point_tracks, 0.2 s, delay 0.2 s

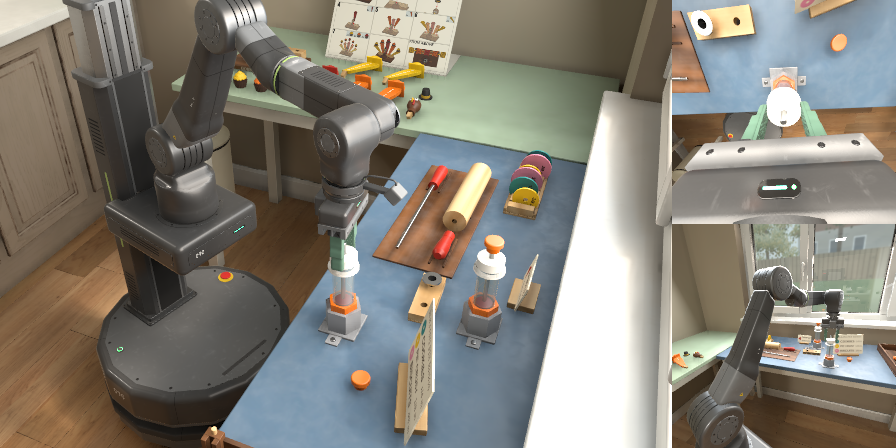R 12 50 1107, 0 81 59, -35 55 -76, 46. Camera 852, 0 -81 -58
0: (343.1, 192.6, 1.037)
1: (349.0, 241.4, 1.132)
2: (335.6, 264.2, 1.082)

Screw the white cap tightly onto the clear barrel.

0: (343.6, 194.6, 1.039)
1: (359.7, 251.2, 1.116)
2: (325.7, 257.4, 1.102)
